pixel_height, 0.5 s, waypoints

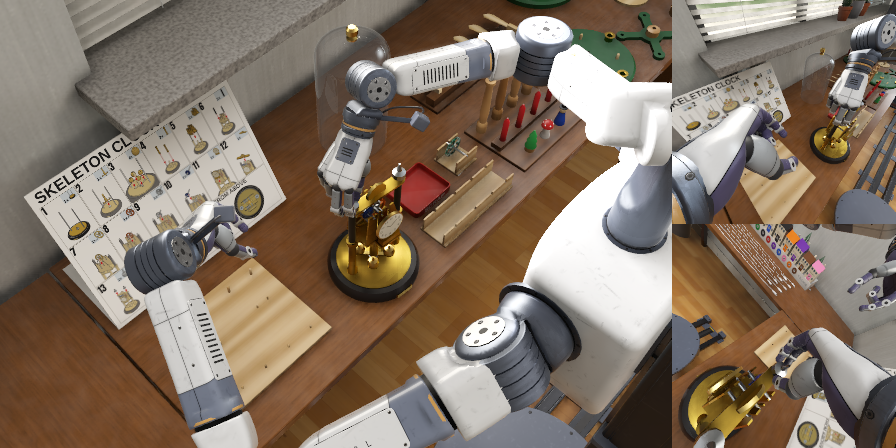R 6 1062 817, 1 100 0, -46 0 -89, 19, tips 15 31 124, 24 65 125, 6 64 126, -10 40 61, -21 39 55. L -165 959 667, 55 82 19, 34 0 -94, 21, tips 16 -22 124, 15 -72 126, 6 -43 74, -10 -40 66, -22 -39 59. Base. Camera 1322, -2 81 59, 100 2 0

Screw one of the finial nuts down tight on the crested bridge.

R351203260500601501485t502516495i498492498m500492497r500500497l500501497 L245239363500500500500t500500500i500500500m500500500r500500500l501500499 B500500500
